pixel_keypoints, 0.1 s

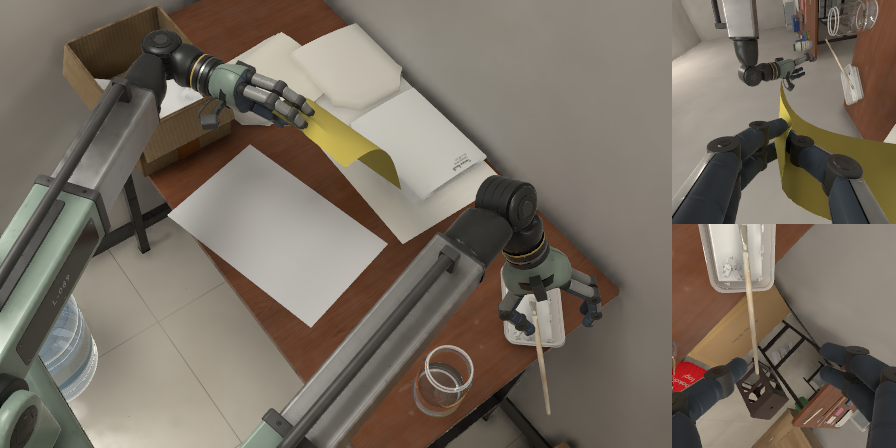R 319 140 1096, 43 68 59, 90 -29 -33, 66, tips 0 -42 141, 12 41 142, -12 41 142. L -53 -159 1134, 88 43 -20, 3 37 93, 0, tips 0 4 147, 12 -5 148, -12 -5 147. Camera 1155, 8 -53 -84

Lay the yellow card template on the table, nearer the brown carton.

R695563500696652497743634503t500510492i500488488m500488488 L391292510458344511457332508t500486493i500511495m500510495
